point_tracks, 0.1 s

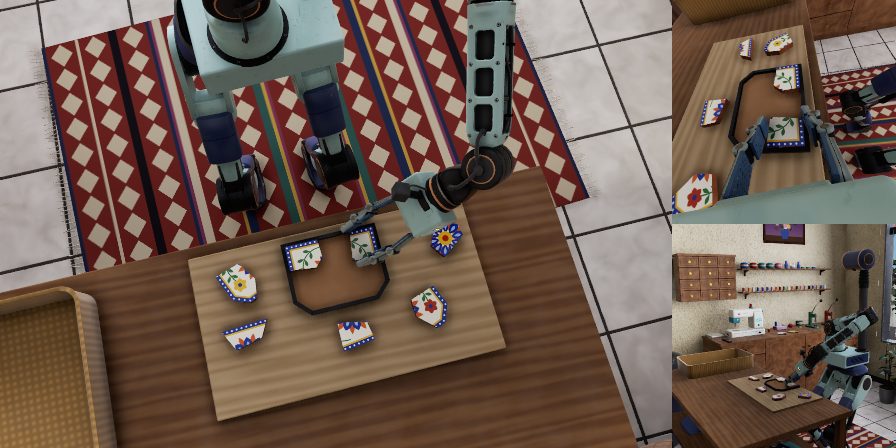R 45 33 1032, -68 44 59, -40 -89 20, 57. Camera 1062, 1 -24 -97
0: (408.7, 211.7, 0.961)
1: (368.2, 260.0, 1.024)
2: (351.0, 222.5, 1.040)

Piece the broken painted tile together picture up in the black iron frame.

0: (408.6, 211.3, 0.962)
1: (369.3, 262.1, 1.025)
2: (349.9, 219.6, 1.042)
